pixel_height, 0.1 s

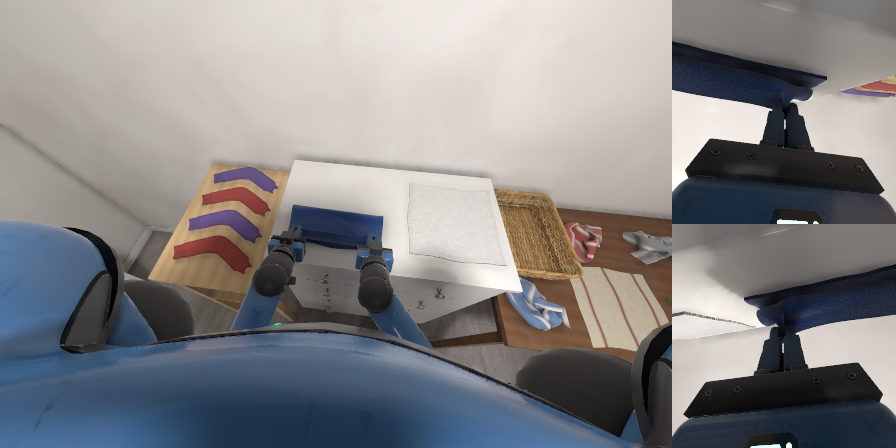R 114 618 309, 12 51 85, -99 1 14, 8. L -124 619 341, 11 50 86, -99 0 13, 8. Base. Head 9 59. Camera 1063, 0 86 51, 100 0 0

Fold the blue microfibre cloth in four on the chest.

R372237448500500499498 L296229447501500500498 B500500500
